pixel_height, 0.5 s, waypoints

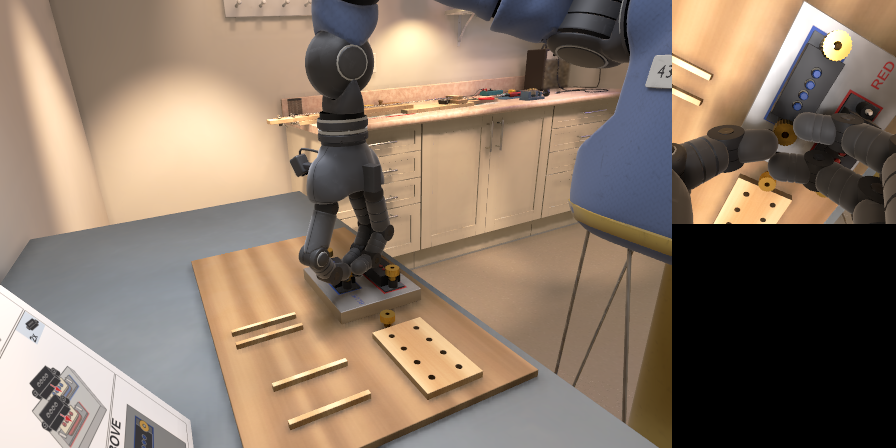R 3 264 502, 0 100 0, 66 0 75, 1, tips 0 -16 159, 15 16 162, -15 -1 154. Camera 319, -2 36 93, 100 6 0

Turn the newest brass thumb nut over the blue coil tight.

R345274055500611500499t500513492i500484492m500499500
